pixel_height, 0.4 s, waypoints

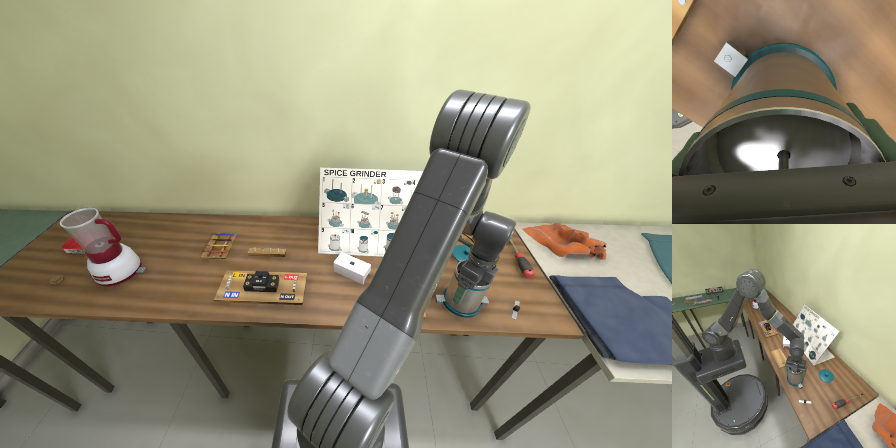R 379 672 506, 0 100 0, 74 0 67, 96. Base. Camera 737, 0 64 76, 100 0 0

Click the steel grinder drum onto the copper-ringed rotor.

R466287068500500500514
